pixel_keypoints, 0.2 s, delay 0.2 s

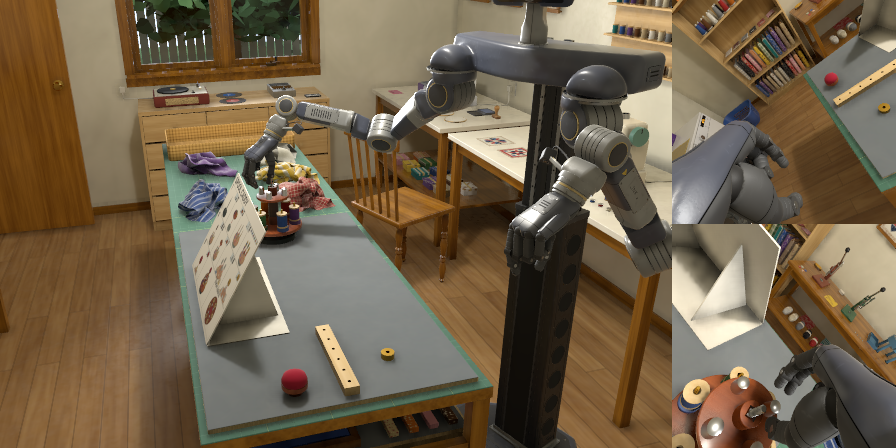R -226 -127 1963, 1 92 39, -81 24 -53, 33, tips 15 23 124, 24 71 126, 7 71 125, -10 41 65, -21 39 59. L 340 74 1148, 2 92 39, 94 -15 32, 19, tips 15 -23 124, 15 -70 125, 7 -43 74, -10 -40 66, -21 -39 60. Base. Camera 841, -2 -92 -39

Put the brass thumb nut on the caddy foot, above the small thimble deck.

R434372489445426491426433488t500494500i500506500m500505500r500500501l500500501 L696467500699558501679564499t500500500i500500500m500500500r500500500l500500500 B500500500
